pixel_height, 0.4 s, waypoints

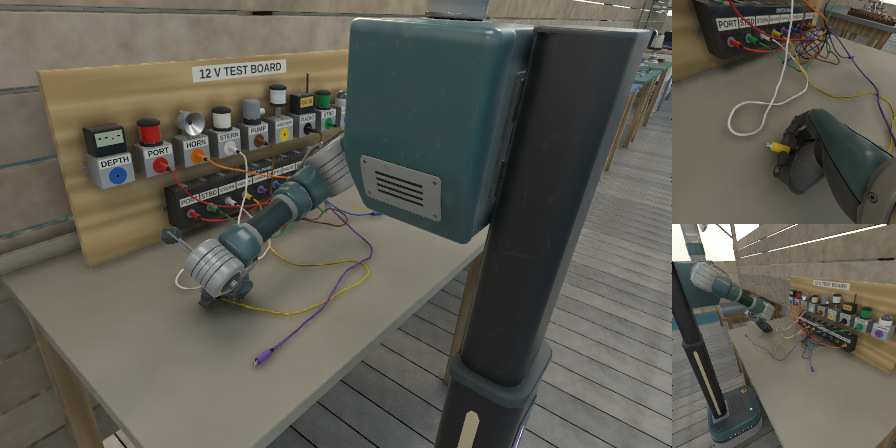R -225 552 711, -41 89 18, 40 0 92, 1, tips 18 34 106, 20 56 107, 6 45 64, -10 43 57, -22 42 51. Base. Camera 557, 2 46 89, 100 -5 0

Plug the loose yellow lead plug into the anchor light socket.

R216264075500500500499t502518491i502483490m500501499r500500500l501499500 B500499500
